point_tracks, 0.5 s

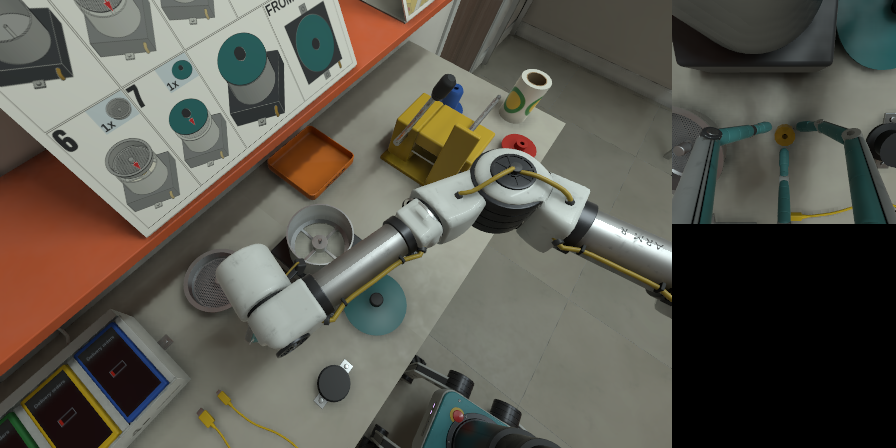R -125 205 683, -5 45 89, 35 84 -41, 43, tips 0 -28 200, 24 14 200, -24 14 200. Camera 725, 5 -45 -89
0: (269.2, 306.7, 0.576)
1: (272.6, 304.9, 0.696)
2: (280.8, 333.4, 0.670)
3: (0.000, -0.028, 0.200)
4: (0.024, 0.014, 0.200)
5: (-0.024, 0.014, 0.200)

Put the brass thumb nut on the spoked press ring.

0: (269.5, 307.0, 0.578)
1: (272.7, 305.0, 0.697)
2: (280.9, 333.6, 0.672)
